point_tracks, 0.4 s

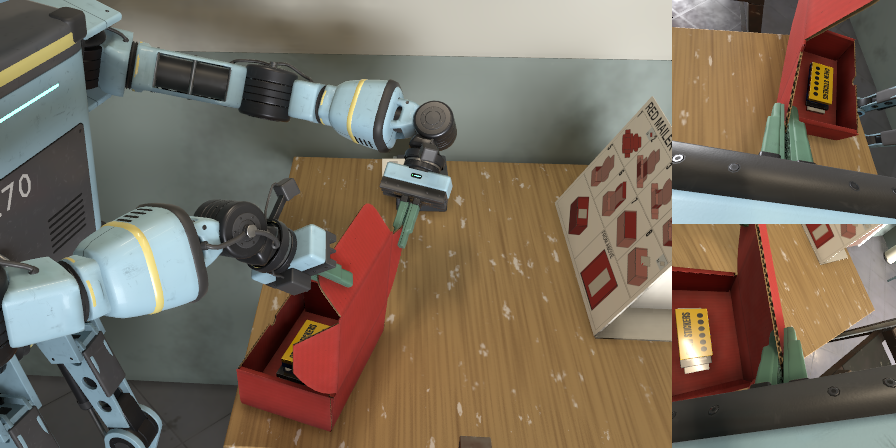R 8 77 1045, 66 35 67, 75 -30 -59, 2. L 105 25 1244, -32 93 -19, -92 -26 28, 2. Base. Camera 917, -1 -82 -58
0: (279.6, 250.6, 0.965)
1: (334.4, 280.2, 1.052)
2: (346.4, 276.0, 1.038)
10: (419.4, 172.3, 1.267)
11: (391.9, 236.5, 1.247)
12: (404.5, 240.0, 1.241)
base: (0.000, 0.000, 0.000)

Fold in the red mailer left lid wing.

0: (262.4, 262.7, 0.988)
1: (331.9, 284.7, 1.058)
2: (340.0, 278.0, 1.045)
10: (419.9, 172.3, 1.268)
11: (392.7, 236.5, 1.248)
12: (404.1, 239.7, 1.242)
